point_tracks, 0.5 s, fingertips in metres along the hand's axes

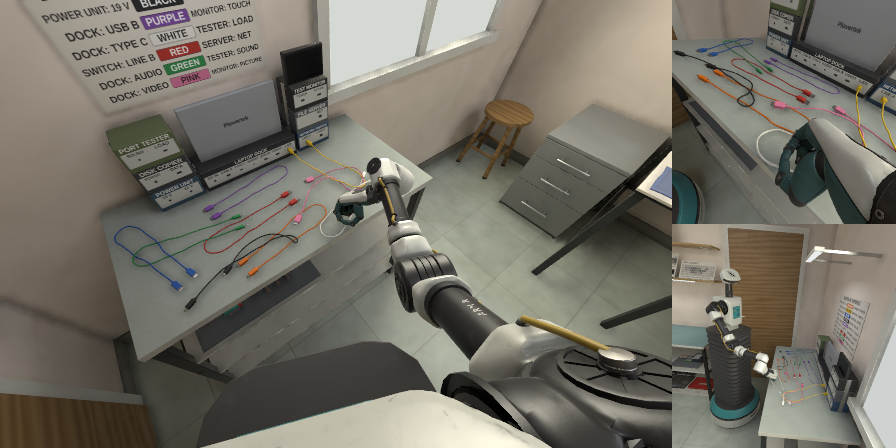R 26 1 832, -21 81 54, -84 -43 32, 0, tips 18 41 106, 20 49 107, 7 44 63, -10 41 57, -22 41 51. Base. Head -13 52. Camera 1490, 0 -60 -80
0: (352.7, 189.9, 0.766)
1: (346.1, 224.8, 0.828)
2: (340.7, 222.1, 0.835)
3 thumb: (0.018, 0.041, 0.106)
4 index: (0.020, 0.049, 0.107)
5 middle: (0.007, 0.044, 0.063)
6 ring: (-0.010, 0.041, 0.057)
7 little: (-0.022, 0.041, 0.051)
base: (0.000, 0.000, 0.000)
head: (-0.222, 0.915)

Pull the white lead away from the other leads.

0: (353.2, 188.3, 0.775)
1: (347.3, 223.1, 0.836)
2: (341.8, 220.6, 0.843)
3 thumb: (0.017, 0.035, 0.105)
4 index: (0.020, 0.058, 0.107)
5 middle: (0.007, 0.042, 0.065)
6 ring: (-0.010, 0.041, 0.058)
7 little: (-0.021, 0.039, 0.053)
head: (-0.223, 0.914)
